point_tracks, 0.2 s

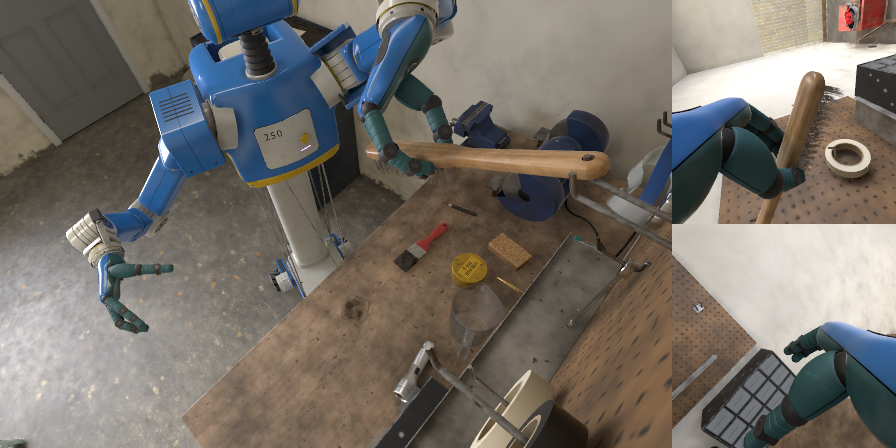R -349 137 769, 98 21 -8, -22 83 -51, 96, tips 15 -12 123, 21 106 124, 4 106 125. L 102 -69 423, 57 82 -2, 79 -54 29, 19, tips 16 -28 124, 21 -61 125, 6 -63 125. Base. Camera 1091, -12 -59 -80
0: (94.8, 280.9, 0.779)
1: (166.0, 267.8, 0.799)
2: (138.6, 323.6, 0.739)
3: (0.015, -0.012, 0.123)
4: (0.021, 0.106, 0.124)
5: (0.004, 0.106, 0.125)
10: (366.7, 64.7, 0.426)
11: (444.6, 148.6, 0.429)
12: (417.6, 166.8, 0.418)
13: (0.016, -0.028, 0.124)
14: (0.021, -0.061, 0.125)
15: (0.006, -0.063, 0.125)
base: (0.000, 0.000, 0.000)

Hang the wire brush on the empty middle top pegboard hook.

0: (94.6, 281.0, 0.779)
1: (165.9, 267.8, 0.799)
2: (138.4, 323.6, 0.739)
10: (368.1, 64.3, 0.423)
11: (438.8, 154.1, 0.428)
12: (422.5, 165.0, 0.421)
13: (0.020, -0.063, 0.109)
14: (0.020, -0.039, 0.115)
15: (0.005, -0.047, 0.116)
